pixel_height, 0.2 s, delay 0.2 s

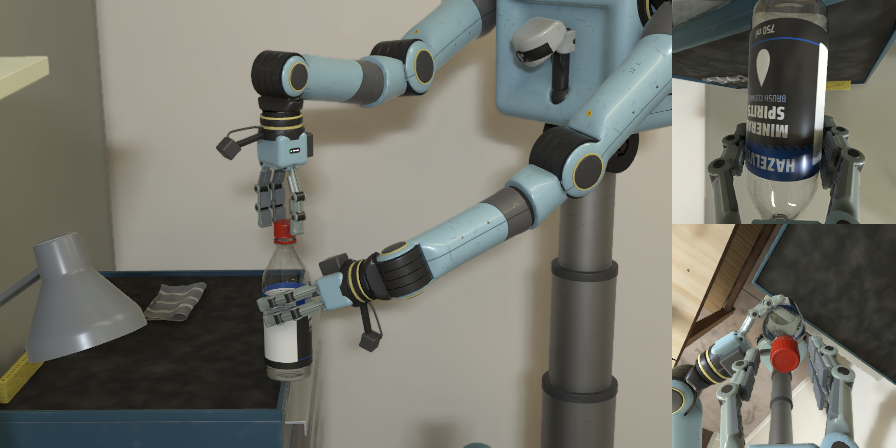R -88 465 1645, 0 100 0, -59 -1 81, 55. L -97 595 1650, -81 37 45, -49 0 -87, 73. Camera 732, -1 27 96, 100 2 0

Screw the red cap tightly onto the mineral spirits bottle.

R284225264500498500491 L280302138500500500498
